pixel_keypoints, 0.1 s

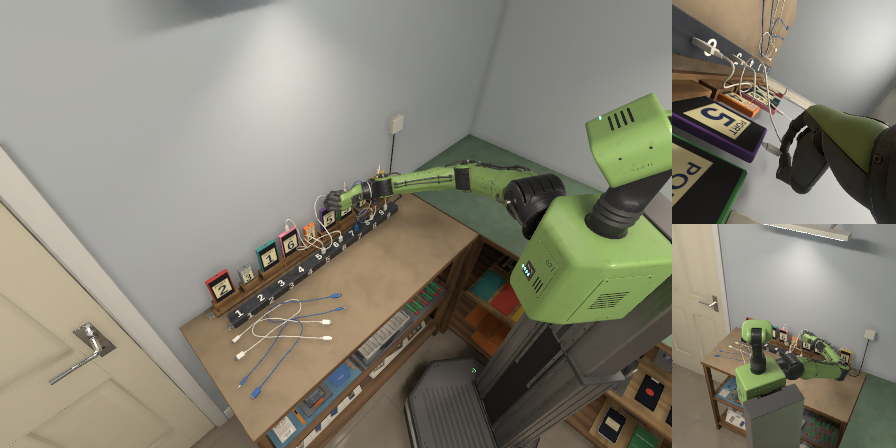R -42 -94 1267, -91 -19 37, -40 65 -65, 0, tips 16 38 107, 21 51 109, 7 44 67, -10 41 59. Base. Camera 1041, -3 -70 -72

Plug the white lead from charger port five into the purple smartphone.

R518468503489457499486462499t502508496i500492495m500500500r500500500
